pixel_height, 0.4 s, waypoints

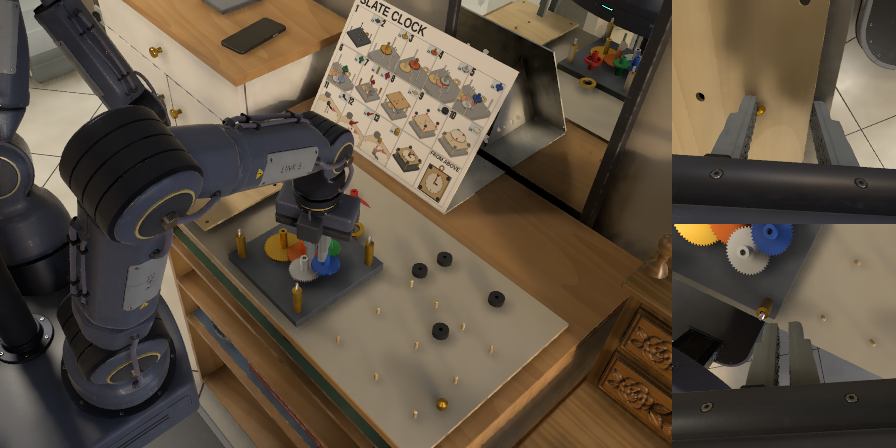R -22 741 669, -2 99 10, 95 5 -31, 7. L -284 879 936, 18 97 15, -74 23 -63, 43. Base. Camera 914, 1 71 70, 100 -1 0

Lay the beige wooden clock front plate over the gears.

R345235211516412499501 L185195035500500500490 B500500500
